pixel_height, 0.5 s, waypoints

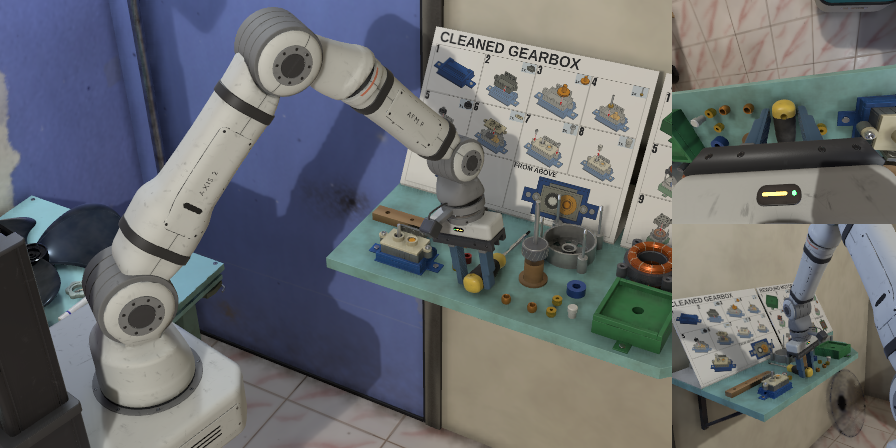R 171 1086 1361, 15 98 -11, -80 19 57, 39. Camera 1108, -3 58 82, 100 5 0

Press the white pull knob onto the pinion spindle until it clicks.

R472265047500500500500
